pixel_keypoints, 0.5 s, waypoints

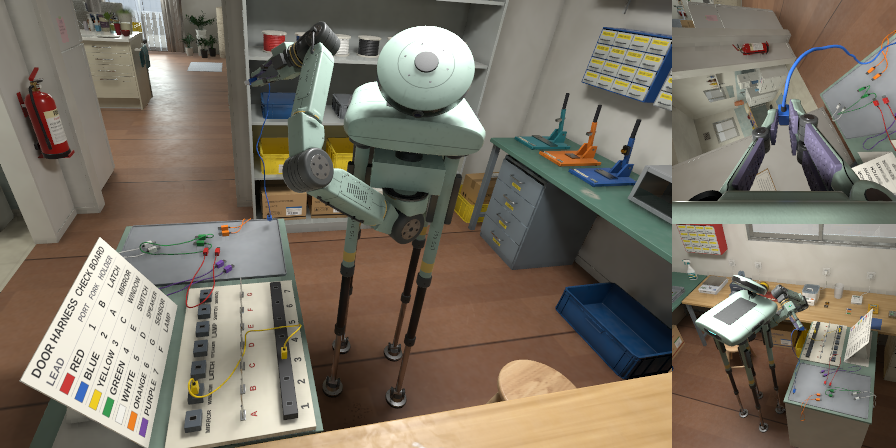R -230 -434 1139, -80 17 57, 34 92 19, 13. Base. Camera 861, 7 -84 -54

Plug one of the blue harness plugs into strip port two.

R452256500421276500423286498 B500500500
